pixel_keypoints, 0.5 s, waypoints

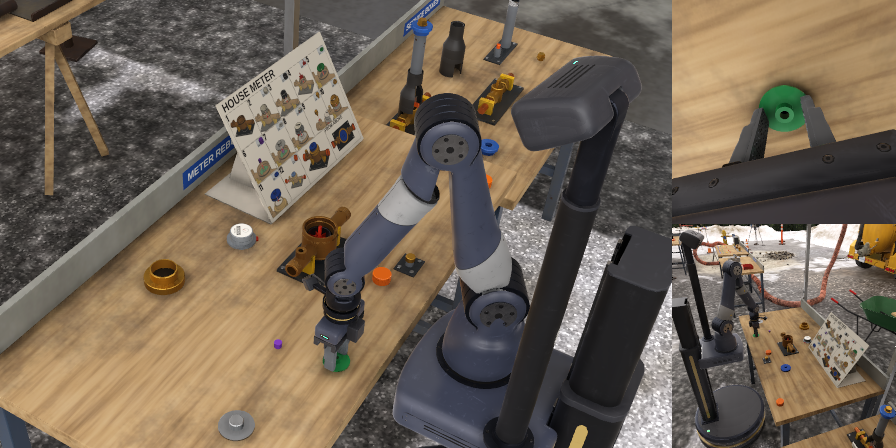R 1 255 1709, -7 76 65, 49 -54 68, 37. Base. Camera 1314, 6 -76 -64

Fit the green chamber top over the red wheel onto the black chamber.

R504631501493707502506683499 B500500500
